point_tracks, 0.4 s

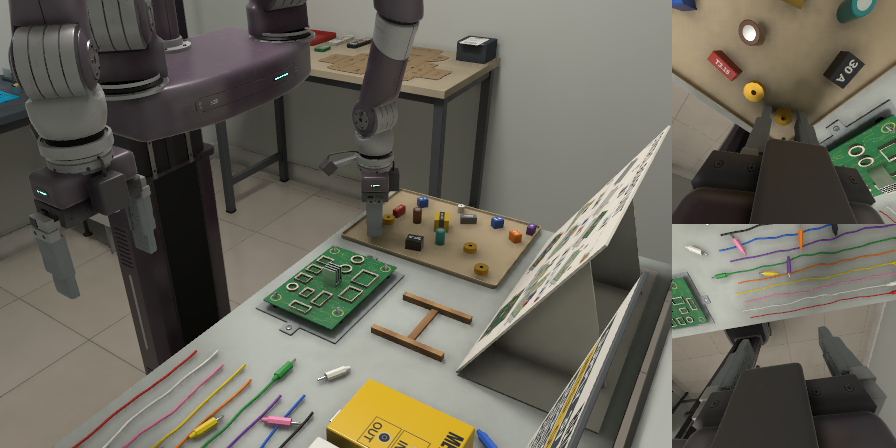R -256 42 668, 2 86 50, -57 43 -71, 94. L 74 1 1165, 3 87 50, -2 50 -87, 35. Base. Camera 606, -2 -87 -50
0: (81.2, 162.4, 0.608)
1: (146.7, 237.9, 0.708)
2: (61.4, 285.9, 0.628)
10: (373.4, 167.1, 1.106)
11: (373.5, 230.4, 1.141)
12: (372.5, 216.5, 1.189)
base: (0.000, 0.000, 0.000)

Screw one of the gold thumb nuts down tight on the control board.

0: (81.0, 162.3, 0.608)
1: (146.5, 237.9, 0.709)
2: (61.2, 285.8, 0.628)
10: (373.2, 168.1, 1.107)
11: (373.1, 226.8, 1.158)
12: (372.8, 221.7, 1.175)
